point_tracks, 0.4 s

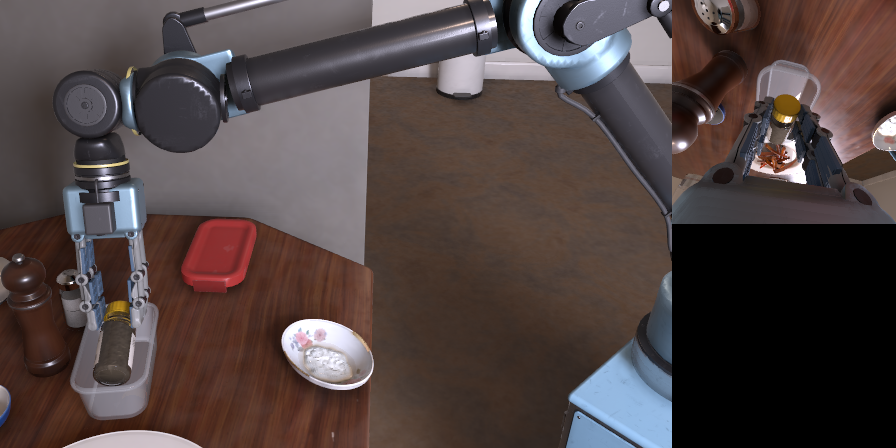R -274 103 864, 3 97 24, 99 -5 9, 37. Camera 645, 0 -85 -53
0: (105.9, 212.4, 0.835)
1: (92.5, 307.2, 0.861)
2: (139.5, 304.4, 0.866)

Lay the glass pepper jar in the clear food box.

0: (109.7, 231.2, 0.849)
1: (100.5, 323.7, 0.876)
2: (139.0, 321.2, 0.880)
